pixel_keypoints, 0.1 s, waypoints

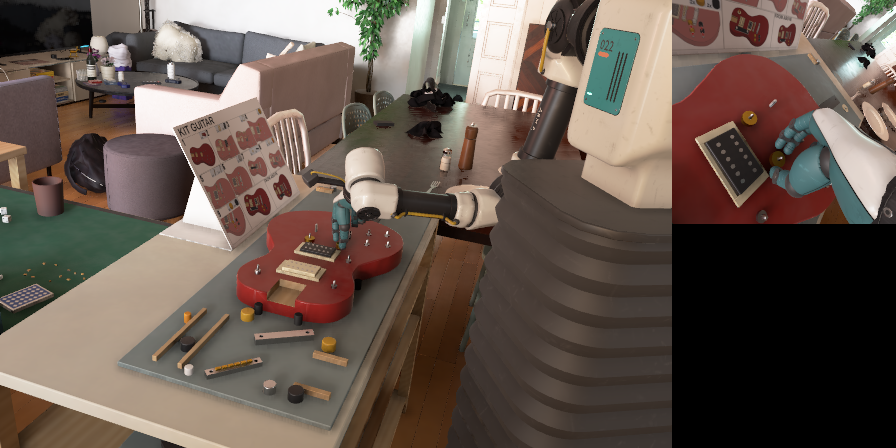R 12 34 1264, -8 92 40, -12 -40 91, 24, tips 15 28 124, 23 67 125, 6 67 125, -10 41 62, -21 40 57. Base. Camera 604, 9 -91 -40

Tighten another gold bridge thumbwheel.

R510444500513527502498515498t500497500i500501500m500501500r500500502l500500502 B500500500
